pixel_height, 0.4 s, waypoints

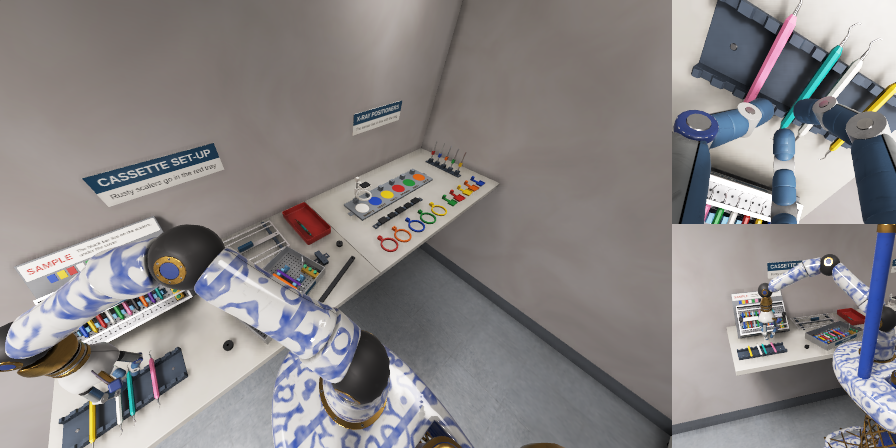R -510 643 122, 0 100 1, -79 1 -61, 18, tips 0 -18 147, 15 9 147, -15 9 147. Base. Camera 733, 0 71 71, 100 0 0

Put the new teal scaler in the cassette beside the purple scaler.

R114391072499499500501t500500500i500501500m500500500 B500500500
